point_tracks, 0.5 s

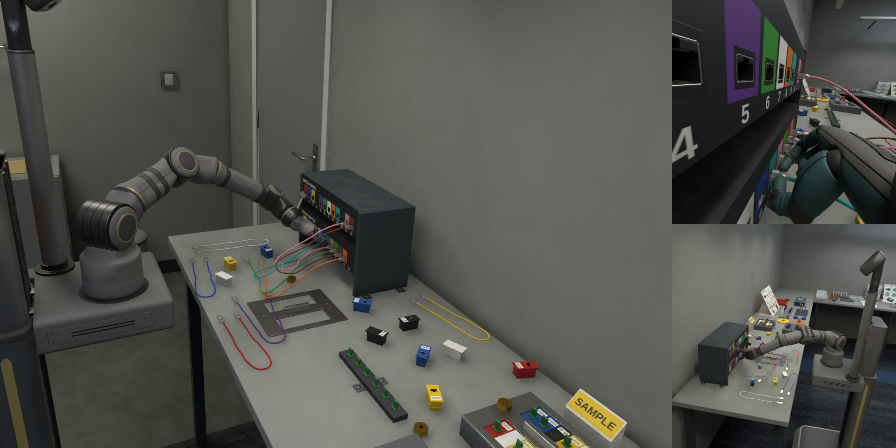R -31 61 1562, 63 67 39, 35 20 -91, 2, tips 13 28 90, 15 47 92, 5 38 53. Base. Camera 706, 5 -93 -36
0: (297.9, 216.1, 1.515)
1: (323.3, 242.9, 1.572)
2: (325.8, 244.7, 1.552)
3: (0.013, 0.028, 0.090)
4: (0.015, 0.047, 0.092)
5: (0.005, 0.038, 0.053)
base: (0.000, 0.000, 0.000)

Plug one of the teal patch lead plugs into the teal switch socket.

0: (299.5, 214.8, 1.514)
1: (322.4, 244.0, 1.569)
2: (324.8, 245.6, 1.551)
3: (0.017, 0.044, 0.082)
4: (0.019, 0.031, 0.080)
